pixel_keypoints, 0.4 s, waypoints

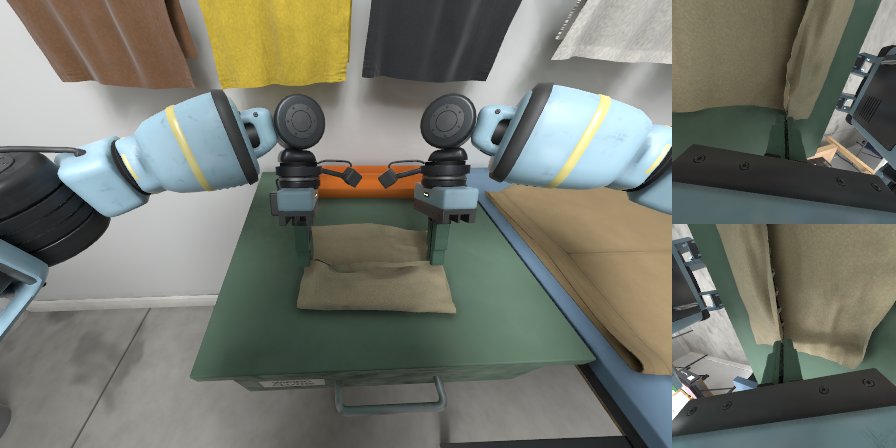R 170 55 383, 2 96 26, -3 -26 96, 2. L -54 58 381, 1 96 27, 1 27 -96, 2. Base. Head 0 45. Camera 1151, 0 -71 -71

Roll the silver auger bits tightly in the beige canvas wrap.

R605441500602553492594542507 L463444505466555489468544514 E500499
